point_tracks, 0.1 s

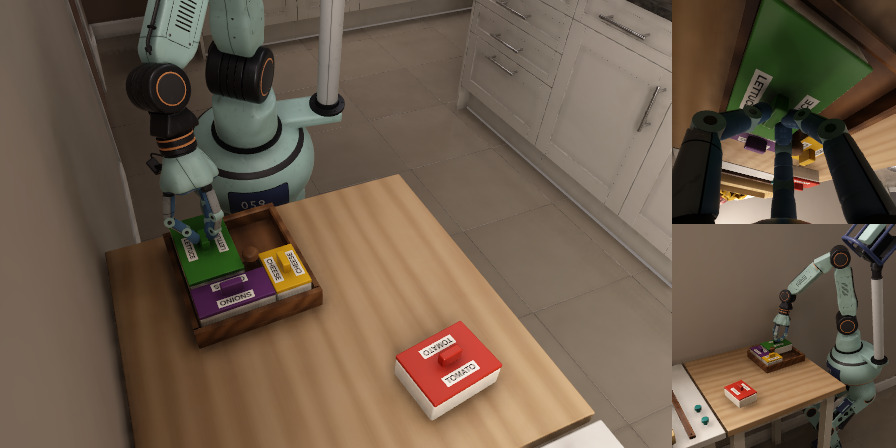R -221 13 938, 19 87 46, 90 -33 27, 7, tips 0 -22 146, 4 2 146, -6 3 145. Base. Camera 744, 0 -73 -68
0: (184.7, 166.7, 0.882)
1: (199.0, 233.2, 0.934)
2: (214.0, 227.9, 0.941)
3: (0.000, -0.022, 0.146)
4: (0.004, 0.002, 0.146)
5: (-0.006, 0.003, 0.145)
base: (0.000, 0.000, 0.000)

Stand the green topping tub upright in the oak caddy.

0: (184.8, 169.1, 0.887)
1: (198.2, 235.3, 0.938)
2: (214.6, 229.6, 0.946)
3: (0.000, -0.008, 0.139)
4: (-0.015, -0.009, 0.131)
5: (0.012, -0.007, 0.132)
